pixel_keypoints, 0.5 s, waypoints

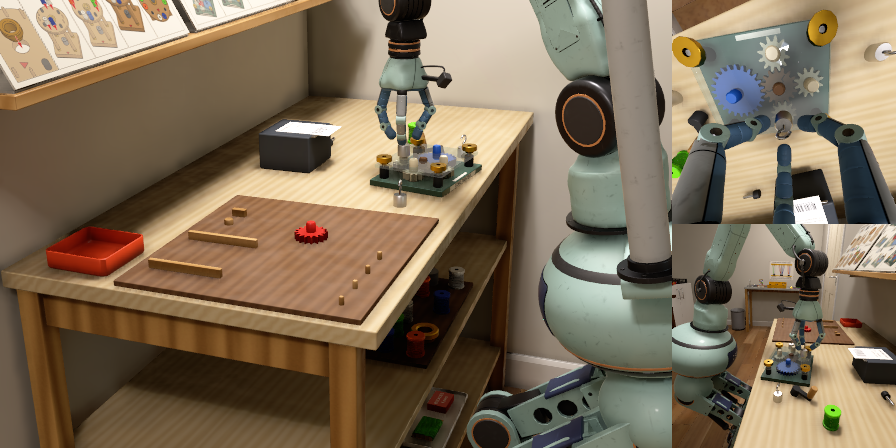R 129 -172 1747, 2 94 35, -93 14 -33, 36, tips 0 -26 146, 22 13 146, -22 13 146. Base. Camera 554, -1 -93 -36

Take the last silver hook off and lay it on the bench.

R567292505580381505552386504t500499500i501500500m500500500 B500500500
